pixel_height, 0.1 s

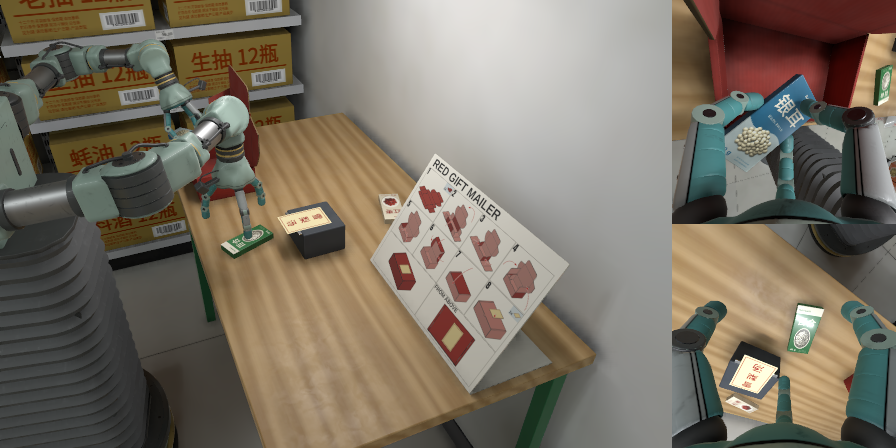R -221 690 1006, 1 100 -1, -40 2 92, 136, tips 0 -76 147, 66 38 147, -65 38 147. L -420 698 1440, 38 90 -22, 78 -44 -45, 52, tips 0 29 145, 33 -15 146, -33 -14 146. Base. Camera 828, 0 58 82, 100 0 0

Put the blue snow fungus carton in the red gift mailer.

R238214138500500500501t500500500i500500500m500500500 L196138128500526500485t500500500i489502498m511502498 B500500500
